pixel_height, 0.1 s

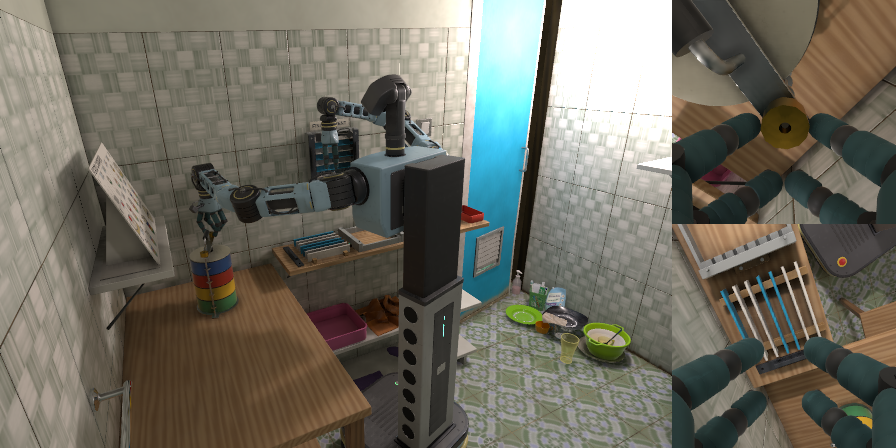R -37 367 1574, 0 100 -1, 8 -1 -100, 22, tips 19 -19 131, 19 19 131, -19 19 131, -19 -19 131. L -483 560 1406, 1 100 0, -90 0 43, 27, tips 19 21 131, 19 -21 131, -19 -8 127, -19 8 127. Base. Camera 817, -2 37 93, 100 5 0

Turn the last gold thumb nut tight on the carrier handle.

R330163450500500500501t500499500i500500500m500499500r500500500 L210230257499434501502t500501500i500498500m500495501r500505501 B500500500
